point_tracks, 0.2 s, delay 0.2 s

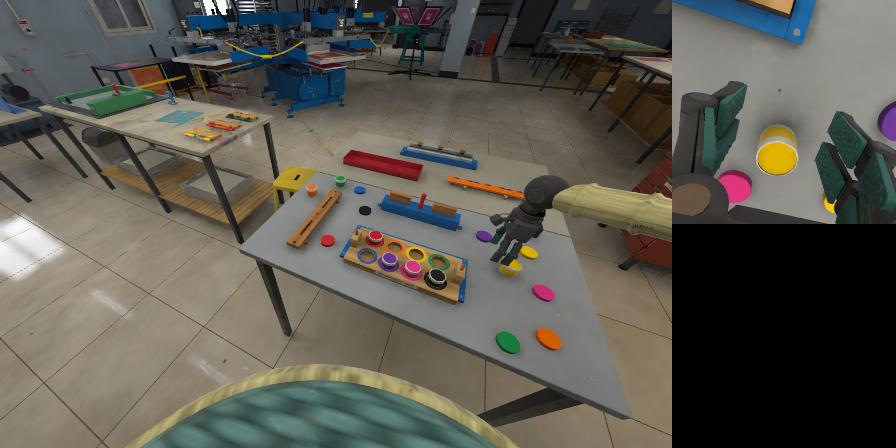R 532 85 754, -1 72 69, 43 -62 65, 72. Base. Head 14 43. Camera 679, 0 -73 -69
0: (520.4, 222.6, 0.670)
1: (500.1, 259.7, 0.724)
2: (499.2, 239.9, 0.784)
base: (0.000, 0.000, 0.000)
head: (0.244, 0.758)

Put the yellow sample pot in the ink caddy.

0: (542.1, 229.2, 0.665)
1: (520.2, 266.0, 0.718)
2: (517.8, 245.6, 0.778)
